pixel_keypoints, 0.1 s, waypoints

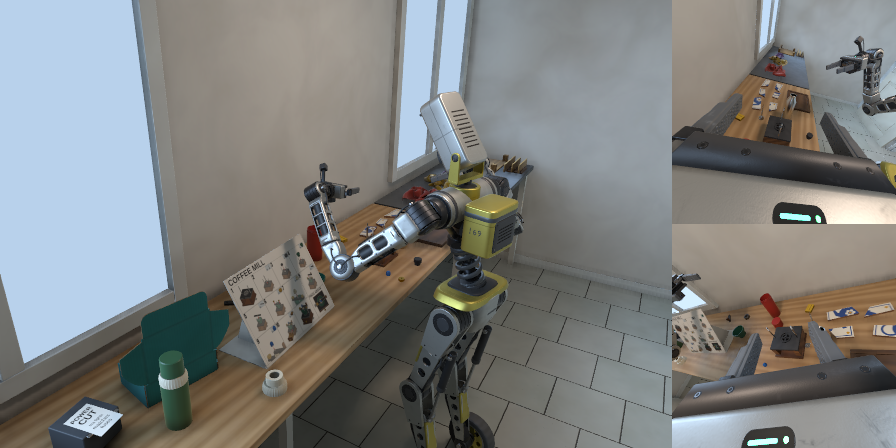R 423 -194 2205, -92 30 26, 21 -17 96, 66. L 27 -139 1954, 48 -14 87, 87 19 -45, 110. Base. Camera 1010, 1 -93 -38

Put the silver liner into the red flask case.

R619423509591440510593435509 L491457509519456513488449508 B499500500
